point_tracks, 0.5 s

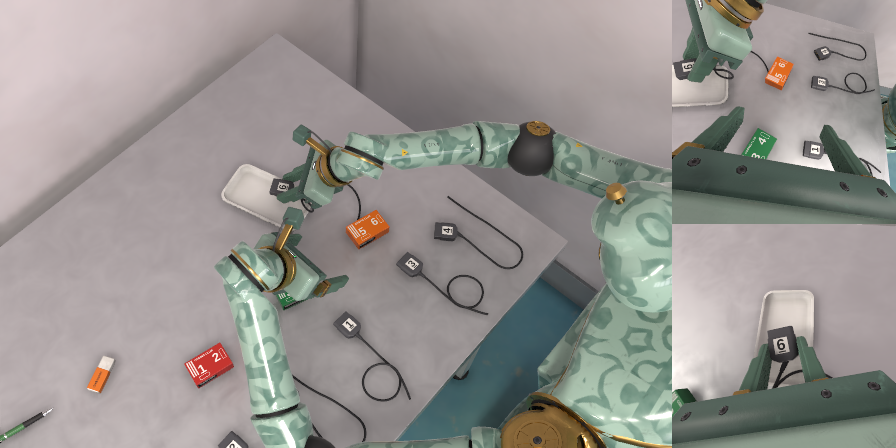R -91 -68 1359, -66 22 72, 22 -86 46, 34. L -31 61 1213, 46 -4 89, 72 61 -34, 100. Camera 1215, 0 -49 -87
0: (328.4, 169.2, 1.272)
1: (282.9, 198.8, 1.346)
2: (290.2, 174.8, 1.371)
10: (278.3, 266.4, 1.107)
11: (342.3, 282.5, 1.192)
12: (291.4, 237.5, 1.234)

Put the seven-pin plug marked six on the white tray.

0: (323.9, 179.0, 1.293)
1: (280.0, 205.5, 1.369)
2: (285.9, 186.1, 1.390)
10: (278.3, 266.5, 1.106)
11: (342.3, 282.6, 1.192)
12: (291.4, 237.5, 1.233)
